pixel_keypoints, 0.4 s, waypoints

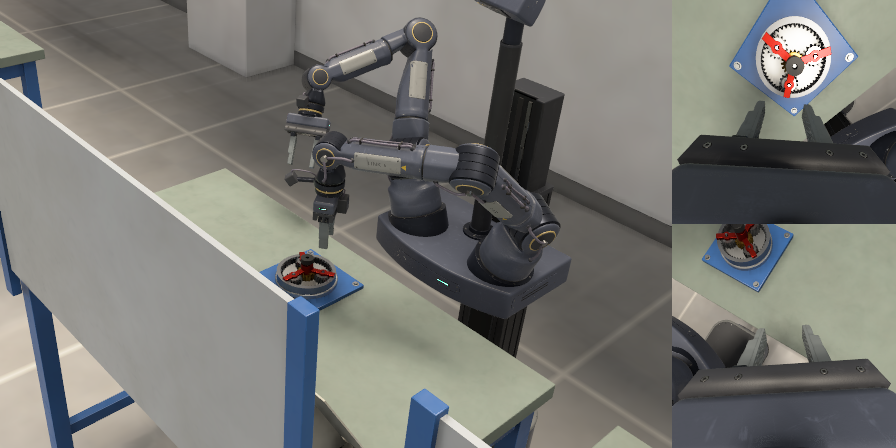R -91 -163 2187, -18 98 -4, -97 -17 16, 48. L -22 29 1924, -5 85 53, 21 -51 83, 50. Base. Camera 1208, 5 -84 -53

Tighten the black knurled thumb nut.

R473340500 L512443481512500482506524482
